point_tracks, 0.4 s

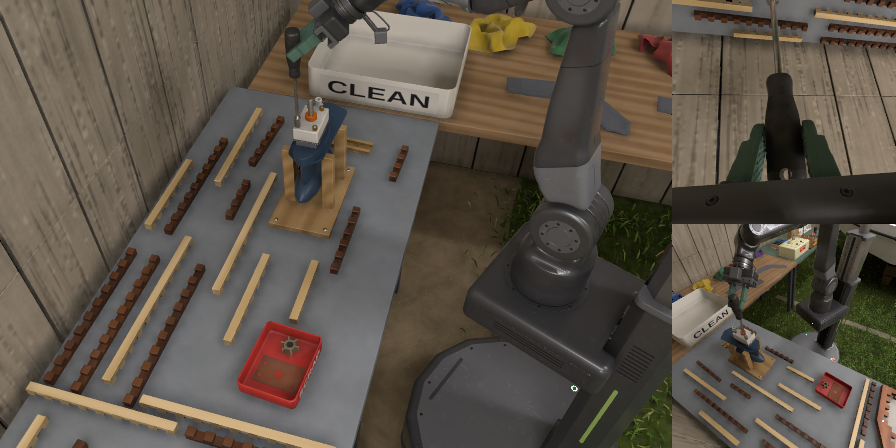R -79 -337 1217, -74 46 49, 0 72 -69, 32. Base. Camera 1115, 0 -67 -74
0: (340.5, 9.1, 1.159)
1: (294.6, 40.9, 1.235)
2: (293.3, 55.2, 1.199)
base: (0.000, 0.000, 0.000)

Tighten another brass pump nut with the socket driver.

0: (340.7, -1.9, 1.143)
1: (293.7, 35.8, 1.207)
2: (293.3, 41.4, 1.193)
